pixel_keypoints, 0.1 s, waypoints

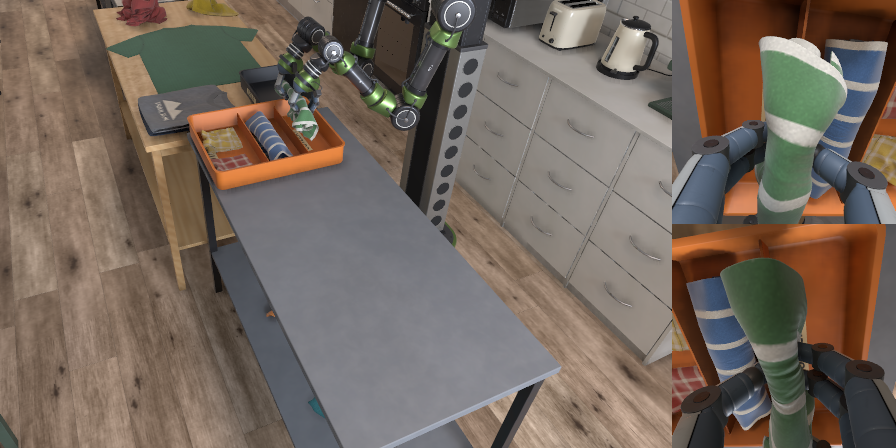R -165 -455 1938, -8 82 57, 91 -18 38, 5, tips 0 -12 143, 12 13 145, -12 8 144. L -113 -382 1857, -15 71 69, -89 21 -41, 3, tips 0 11 143, 12 -6 144, -12 -13 145. Base. Camera 1083, 5 -75 -65

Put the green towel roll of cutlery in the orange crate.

R454269508452318509455318507t500521489i500482492m500488495 L470296509464341510468341508t500481489i500511495m500518493 B500500500
